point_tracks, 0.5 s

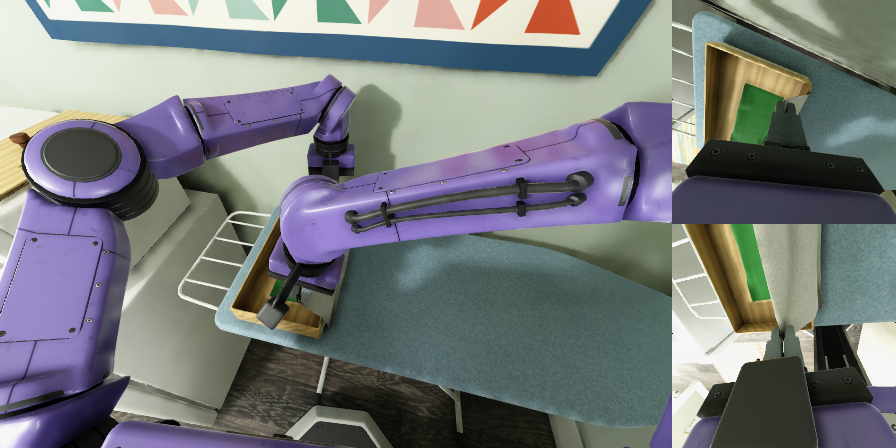R -60 115 429, -20 59 78, 95 30 1, 7. L -9 -69 595, 0 67 74, 100 3 -3, 2. Base. Camera 1403, 0 -67 -74
0: (307.8, 256.0, 0.335)
1: (292.4, 287.6, 0.429)
2: (307.6, 292.3, 0.430)
10: (330.5, 148.8, 0.506)
11: (336.0, 193.9, 0.594)
12: (326.8, 193.7, 0.595)
base: (0.000, 0.000, 0.000)

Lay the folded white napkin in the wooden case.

0: (267.5, 271.8, 0.396)
1: (259.5, 295.0, 0.490)
2: (272.6, 299.5, 0.491)
10: (300.6, 171.0, 0.565)
11: (309.2, 209.1, 0.653)
12: (301.6, 208.7, 0.654)
